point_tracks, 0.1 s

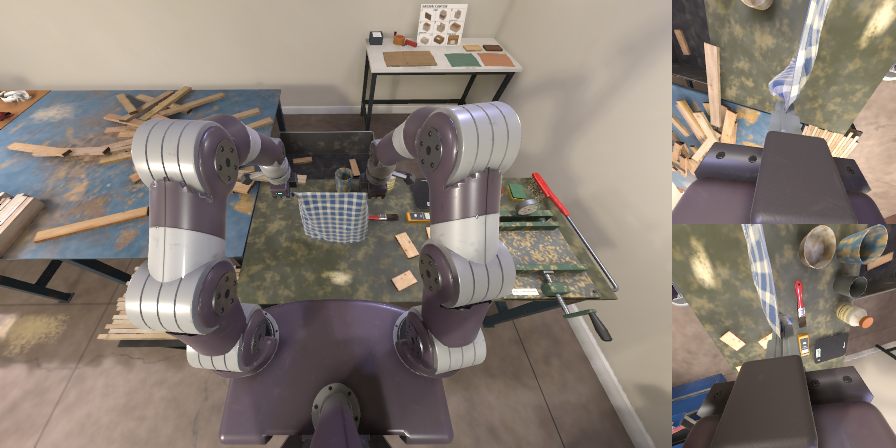R 116 -92 742, 0 35 94, -2 -94 35, 4. L -160 -94 740, 0 34 94, 1 94 -34, 2. Base. Head 0 57. Camera 1694, 0 -54 -84
0: (376.5, 175.4, 0.630)
1: (370.3, 198.6, 0.738)
2: (369.8, 192.0, 0.746)
10: (278.1, 174.8, 0.627)
11: (286.5, 197.5, 0.736)
12: (286.9, 191.6, 0.744)
base: (0.000, 0.000, 0.000)
head: (0.000, 1.000)

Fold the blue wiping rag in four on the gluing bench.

0: (376.0, 182.4, 0.637)
1: (369.9, 203.8, 0.746)
2: (369.5, 198.4, 0.753)
10: (278.7, 181.6, 0.635)
11: (287.0, 203.0, 0.744)
12: (287.3, 197.3, 0.751)
